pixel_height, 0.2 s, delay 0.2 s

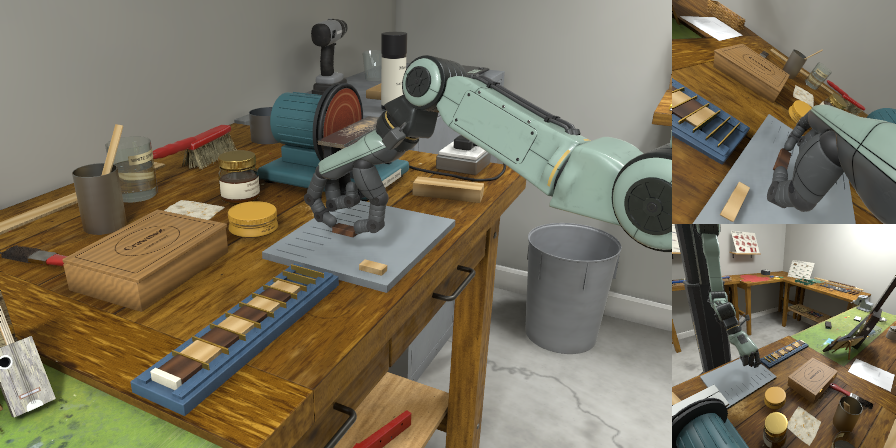R 6 413 897, -4 100 -6, -86 0 52, 19, tips 23 30 129, 23 81 131, 8 54 76, -13 51 68. Base. Camera 463, -1 41 91, 100 2 0

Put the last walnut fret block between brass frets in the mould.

R312251049493500504485t500509496i501490496m500500500r500500500 B500500500
